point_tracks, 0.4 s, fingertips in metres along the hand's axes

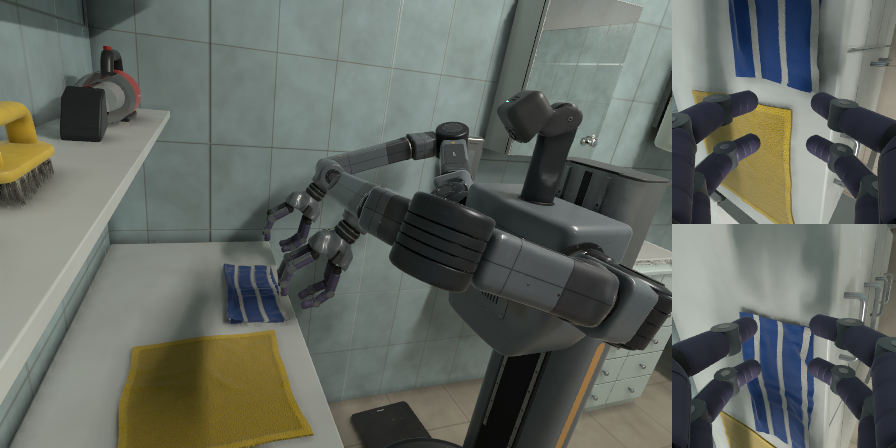R -186 46 1219, -65 75 12, 72 55 43, 45, tips 22 -32 176, 22 32 176, -22 33 176, -22 -32 176. L -97 163 939, -65 75 12, 71 55 44, 46, tips 22 32 176, 22 -32 176, -22 -32 176, -22 32 176. Camera 1445, 11 -93 -35
0: (300.0, 208.7, 1.204)
1: (267.5, 232.2, 1.205)
2: (283.7, 243.1, 1.233)
3 thumb: (0.022, -0.032, 0.176)
4 index: (0.022, 0.032, 0.176)
5 middle: (-0.022, 0.033, 0.176)
6 ring: (-0.022, -0.032, 0.176)
10: (327.0, 253.4, 0.924)
11: (305.0, 296.6, 0.953)
12: (284.4, 283.8, 0.924)
13 thumb: (0.022, 0.032, 0.176)
14 index: (0.022, -0.032, 0.176)
15 middle: (-0.022, -0.032, 0.176)
16 ring: (-0.022, 0.032, 0.176)

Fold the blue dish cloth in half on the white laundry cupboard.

0: (300.0, 208.7, 1.205)
1: (267.4, 232.2, 1.205)
2: (283.7, 243.2, 1.234)
6 ring: (-0.022, -0.033, 0.176)
10: (291.9, 252.8, 0.943)
11: (274.7, 296.4, 0.973)
12: (252.5, 285.1, 0.946)
13 thumb: (0.022, 0.033, 0.176)
14 index: (0.022, -0.033, 0.176)
